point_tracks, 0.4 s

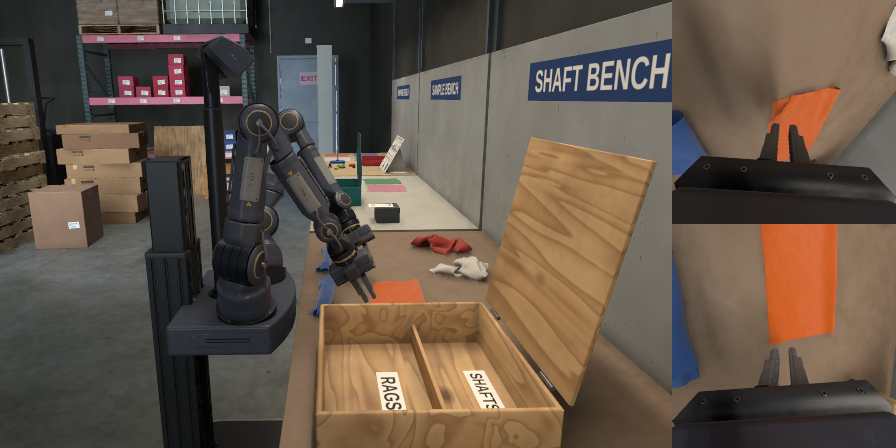R 87 191 1406, 49 82 29, 87 -47 -14, 13. L 106 132 1653, 44 87 -22, 87 -47 -13, 13. Base. Camera 1374, -1 -97 -23
0: (346.0, 258.6, 1.371)
1: (362.3, 297.3, 1.409)
2: (373.1, 291.8, 1.404)
10: (351.7, 231.5, 1.679)
11: (373.4, 262.5, 1.651)
12: (364.1, 267.3, 1.655)
base: (0.000, 0.000, 0.000)

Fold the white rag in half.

0: (352.6, 243.8, 1.361)
1: (360.9, 285.7, 1.398)
2: (372.8, 282.0, 1.394)
10: (356.8, 218.8, 1.672)
11: (372.6, 253.2, 1.647)
12: (362.6, 256.3, 1.653)
